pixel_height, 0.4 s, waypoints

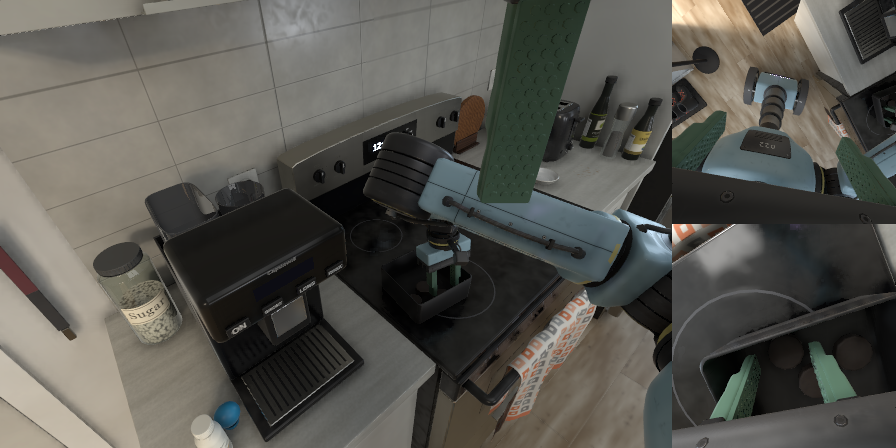R 205 634 570, 8 98 -16, -92 1 -39, 49. L 59 77 70, 0 100 0, 12 0 99, 110. Camera 679, -5 60 80, 100 8 0

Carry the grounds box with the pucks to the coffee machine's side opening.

R444262101490498495497 L564278602
